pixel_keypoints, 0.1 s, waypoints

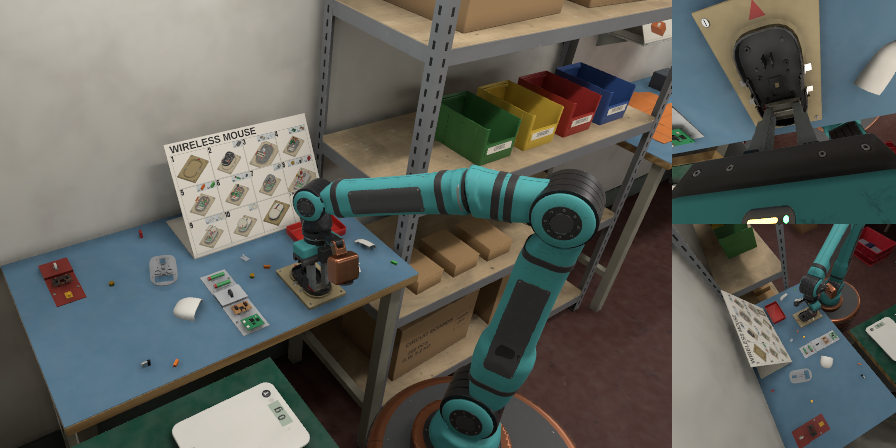R -43 143 1498, 2 89 46, 82 -28 50, 26. Camera 1829, 8 -81 -58

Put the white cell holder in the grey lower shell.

R480523502473591500490581503
